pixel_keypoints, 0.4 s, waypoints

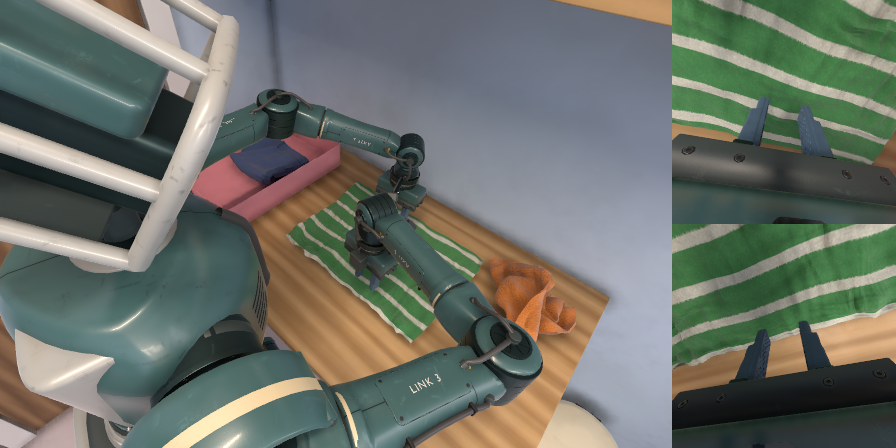R 68 120 799, -2 67 74, 64 58 -51, 36. L 151 -15 940, -6 70 71, -78 -48 41, 36. Base. Camera 1475, 2 -69 -72

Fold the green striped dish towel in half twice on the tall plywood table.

R515511553505554542520571550 L583434534567478532582492533 B500500500
